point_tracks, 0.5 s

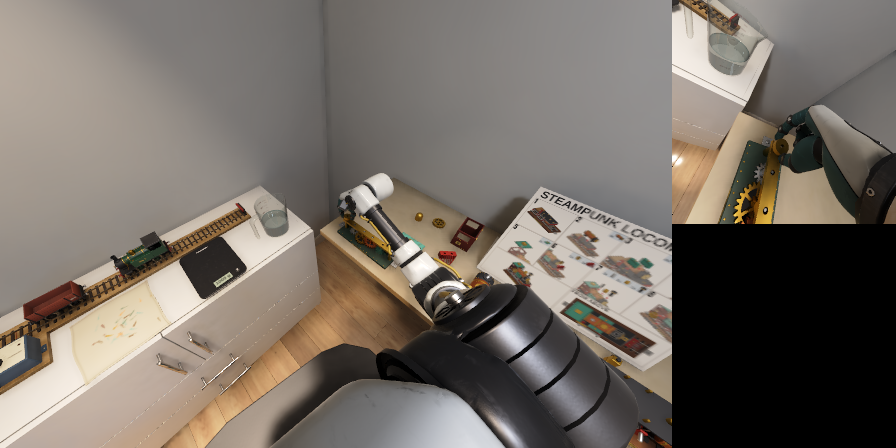R 44 -29 837, -1 66 75, -56 -62 55, 4, tips 5 34 124, 25 62 125, 6 45 69, -10 42 61, -21 40 55. Base. Head -34 48. Camera 677, 0 -67 -75
0: (348.5, 189.9, 0.748)
1: (348.8, 217.2, 0.831)
2: (344.9, 213.2, 0.844)
3: (0.005, 0.034, 0.124)
4: (0.025, 0.062, 0.125)
5: (0.006, 0.045, 0.069)
6: (-0.010, 0.042, 0.061)
7: (-0.021, 0.040, 0.055)
base: (0.000, 0.000, 0.000)
head: (-0.601, 0.837)

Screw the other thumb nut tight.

0: (348.5, 190.1, 0.748)
1: (348.5, 216.9, 0.832)
2: (345.3, 213.7, 0.843)
3: (0.017, 0.038, 0.122)
4: (0.016, 0.060, 0.123)
5: (0.006, 0.045, 0.068)
7: (-0.021, 0.041, 0.055)
